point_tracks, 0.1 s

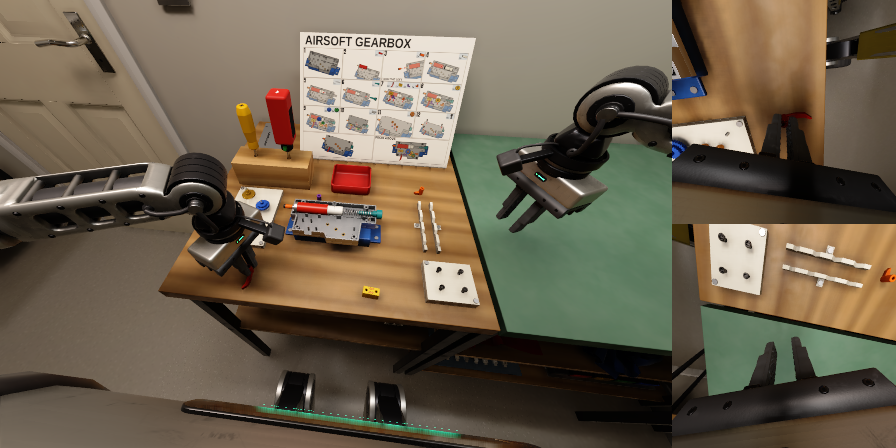R 318 -9 434, 0 62 79, -32 -75 58, 22. L -170 80 461, 0 62 79, -45 70 -55, 10. Base. Head 6 52. Camera 438, 0 -62 -79
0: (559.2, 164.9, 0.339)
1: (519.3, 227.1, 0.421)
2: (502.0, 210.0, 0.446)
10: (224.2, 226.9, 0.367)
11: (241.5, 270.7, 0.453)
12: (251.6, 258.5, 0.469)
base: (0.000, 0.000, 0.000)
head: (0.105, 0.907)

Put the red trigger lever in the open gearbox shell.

10: (220.8, 220.0, 0.354)
11: (239.8, 265.9, 0.441)
12: (249.5, 254.4, 0.456)
